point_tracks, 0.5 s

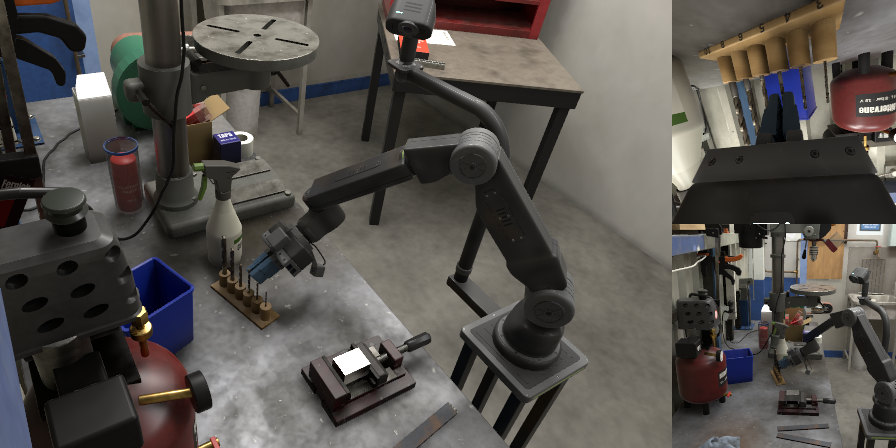R -155 97 1067, -76 64 -7, 54 57 -62, 4. Camera 839, 11 -78 -62
0: (303.0, 233.0, 1.075)
1: (253.9, 268.5, 1.074)
2: (259.2, 275.9, 1.059)

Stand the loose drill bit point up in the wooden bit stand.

0: (302.6, 236.6, 1.081)
1: (254.2, 272.4, 1.079)
2: (258.7, 278.7, 1.066)
